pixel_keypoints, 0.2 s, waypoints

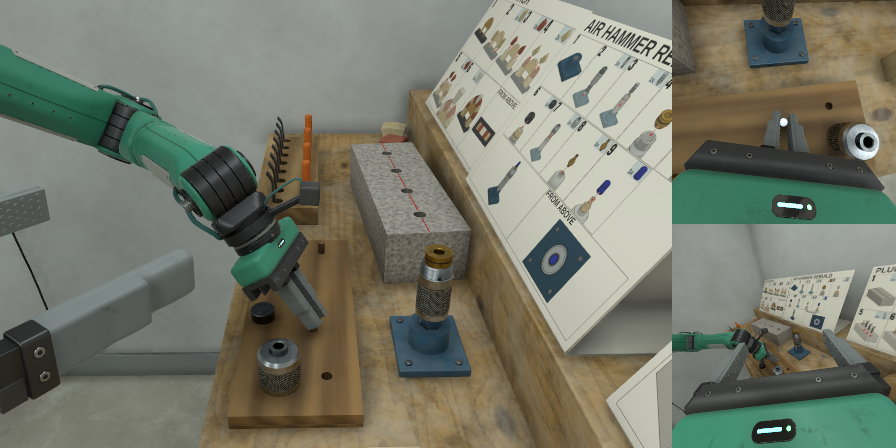R -127 8 284, 56 -33 76, 83 28 -48, 110. L -30 118 720, 53 80 27, -27 46 -84, 11. Base. Camera 498, 1 -88 -48

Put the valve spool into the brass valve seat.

R072704500184473500340585500 L424503483476620491480607478 B500500500
